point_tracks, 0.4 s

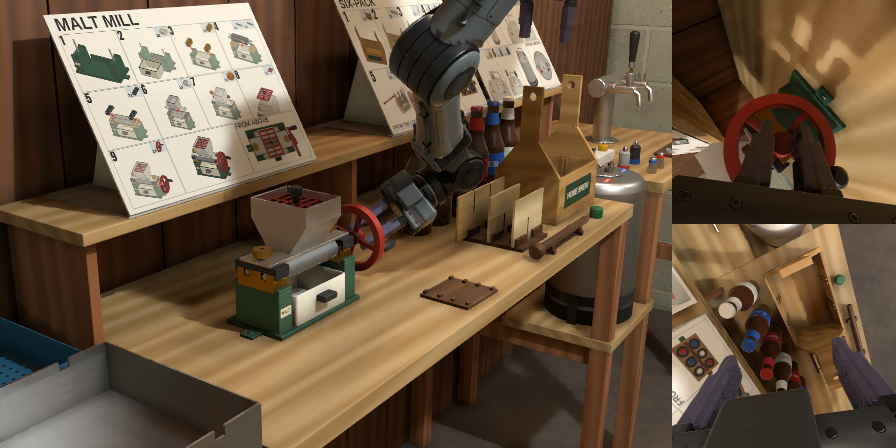R 449 -408 1807, -3 95 31, 65 25 -72, 94. L 42 18 1401, -82 55 -16, 58 79 -20, 23. Base. Camera 1332, 0 -95 -30
0: (549.9, -24.7, 1.770)
1: (522.3, 31.0, 1.848)
2: (566.2, 35.8, 1.766)
10: (417.7, 194.3, 1.420)
11: (367.7, 244.0, 1.396)
12: (352.8, 223.6, 1.405)
base: (0.000, 0.000, 0.000)

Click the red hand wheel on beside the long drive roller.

0: (549.8, -24.7, 1.770)
1: (522.3, 31.0, 1.848)
2: (566.1, 35.8, 1.766)
10: (416.2, 194.6, 1.416)
11: (362.0, 239.0, 1.395)
12: (354.9, 229.3, 1.399)
